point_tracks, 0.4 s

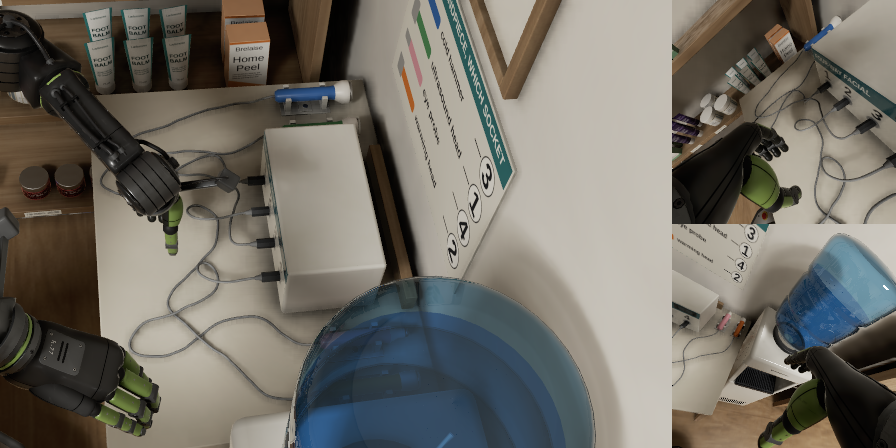R -254 172 961, -12 52 84, 99 14 6, 96, tips 15 -12 123, 21 106 124, 4 106 125, -13 107 122, -28 104 102. L -247 10 1379, -3 70 71, 18 71 -68, 52, tips 15 -13 124, 21 -80 126, 4 -80 125, -12 -81 121, -28 -83 109. Base. Camera 1309, 12 -52 -84
0: (79.0, 340.6, 0.859)
1: (35.7, 381.2, 0.957)
2: (147.4, 395.3, 0.964)
3: (0.015, -0.012, 0.123)
4: (0.021, 0.106, 0.124)
5: (0.004, 0.106, 0.125)
6: (-0.013, 0.107, 0.122)
7: (-0.028, 0.104, 0.102)
10: (161.6, 170.2, 1.294)
11: (171.6, 246.9, 1.355)
12: (168.8, 212.7, 1.404)
13: (0.015, -0.013, 0.124)
14: (0.021, -0.080, 0.126)
15: (0.004, -0.080, 0.125)
16: (-0.012, -0.081, 0.121)
17: (-0.028, -0.083, 0.109)
base: (0.000, 0.000, 0.000)

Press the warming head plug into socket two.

0: (78.5, 340.4, 0.859)
1: (35.3, 380.9, 0.957)
2: (147.0, 394.9, 0.964)
10: (178.6, 160.4, 1.309)
11: (187.2, 230.8, 1.379)
12: (185.0, 208.7, 1.411)
13: (0.015, -0.026, 0.124)
14: (0.021, -0.069, 0.125)
15: (0.004, -0.070, 0.125)
16: (-0.012, -0.069, 0.121)
17: (-0.028, -0.070, 0.109)
